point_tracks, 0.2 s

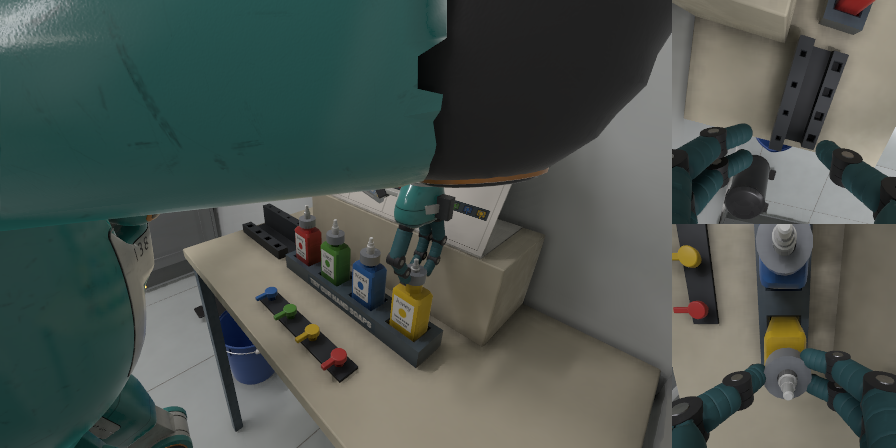R 121 72 484, 2 90 44, 72 -32 61, 25, tips 0 -21 145, 12 21 146, -12 23 146. L -151 -171 815, 1 90 44, -59 36 -72, 50, tips 0 34 145, 12 -33 146, -12 -33 147. Base. Camera 427, 0 -90 -44
0: (420.2, 197.3, 0.431)
1: (403.7, 275.0, 0.470)
2: (420.3, 263.2, 0.497)
3: (0.000, -0.021, 0.145)
4: (0.012, 0.021, 0.146)
5: (-0.012, 0.023, 0.146)
10: (273.5, 109.8, 0.762)
11: (267.9, 160.8, 0.790)
12: (287.1, 155.3, 0.840)
13: (0.000, 0.034, 0.145)
14: (0.012, -0.033, 0.146)
15: (-0.012, -0.033, 0.147)
base: (0.000, 0.000, 0.000)

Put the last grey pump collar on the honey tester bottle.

0: (419.7, 201.3, 0.433)
1: (405.9, 276.0, 0.477)
2: (417.5, 268.3, 0.495)
3: (0.000, 0.003, 0.134)
4: (0.012, 0.002, 0.139)
5: (-0.012, 0.002, 0.139)
10: (273.5, 109.9, 0.762)
11: (267.8, 160.9, 0.790)
12: (287.3, 155.4, 0.840)
13: (0.000, 0.035, 0.145)
15: (-0.012, -0.034, 0.147)
